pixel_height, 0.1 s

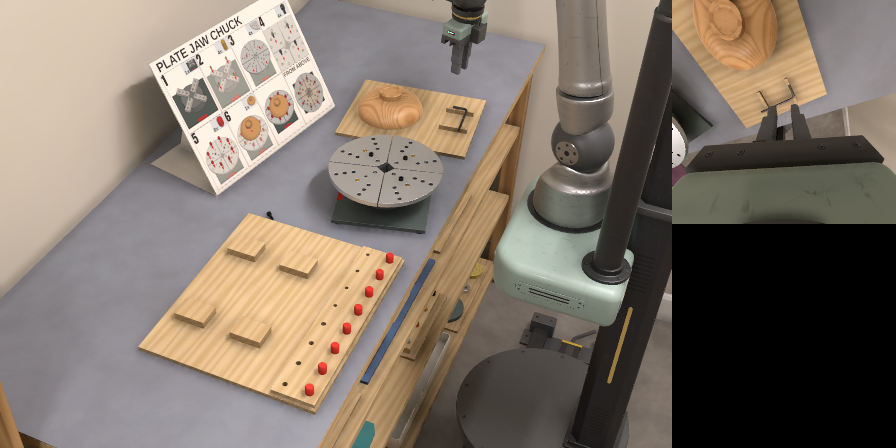R 278 1061 1802, -3 100 2, 63 0 78, 19. Base. Camera 1205, 0 65 76, 100 0 0

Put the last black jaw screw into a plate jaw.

R443074142503470507500 B500500500
